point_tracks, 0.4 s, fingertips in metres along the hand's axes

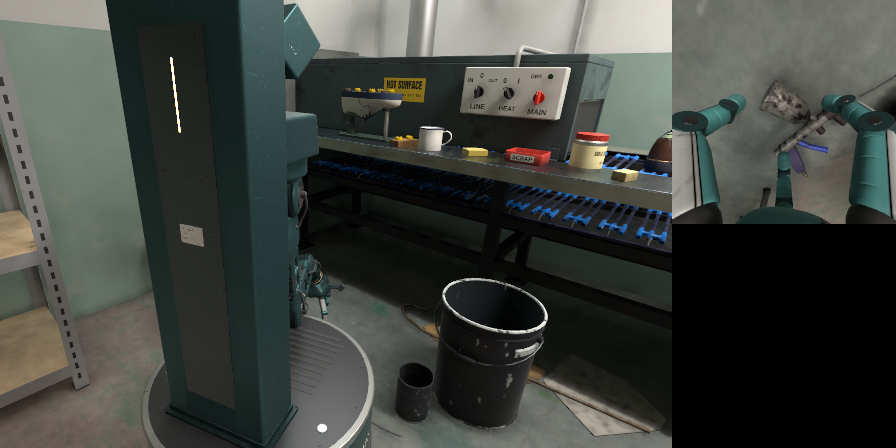R -72 331 1387, -3 94 34, -55 27 -79, 99, tips 0 -58 153, 50 29 153, -50 29 153. Base. Camera 910, 3 -93 -35
0: (315.6, 284.8, 1.346)
1: (324.6, 306.6, 1.434)
2: (305.2, 321.7, 1.340)
3 thumb: (0.000, -0.058, 0.153)
4 index: (0.050, 0.029, 0.153)
5 middle: (-0.050, 0.029, 0.153)
base: (0.000, 0.000, 0.000)

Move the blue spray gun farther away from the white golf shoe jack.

0: (315.3, 299.1, 1.367)
1: (324.0, 319.4, 1.457)
2: (305.4, 335.5, 1.362)
